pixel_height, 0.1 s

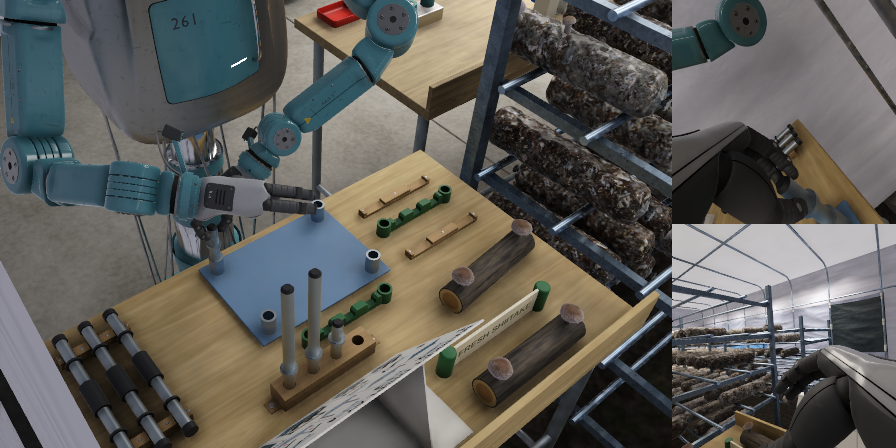R -40 694 746, 69 54 48, 71 -40 -58, 61, tips 15 4 125, 24 78 125, 7 83 125. L -198 944 929, -18 97 -14, 76 23 61, 21, tips 16 -28 124, 24 -63 125, 6 -64 125. Base. Camera 1066, 2 70 71, 100 -3 0

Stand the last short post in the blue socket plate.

R299216339477494516487t500510500i500497500m500495500 L214216151500499501516t499508500i500491500m500492500 B500500500
